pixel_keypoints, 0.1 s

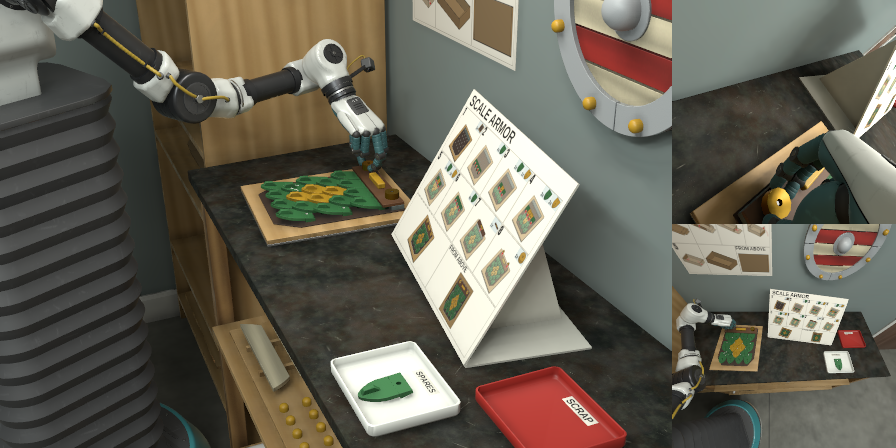R 67 -126 1827, 4 89 45, 66 31 -69, 21, tips 16 28 124, 24 64 126, 6 63 125, -10 40 60, -21 40 54. Base. Camera 748, -4 -90 -44

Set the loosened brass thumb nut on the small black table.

R530323500526405495537407505t499506499i499494498m500496499r500500497l500500498 B500500500
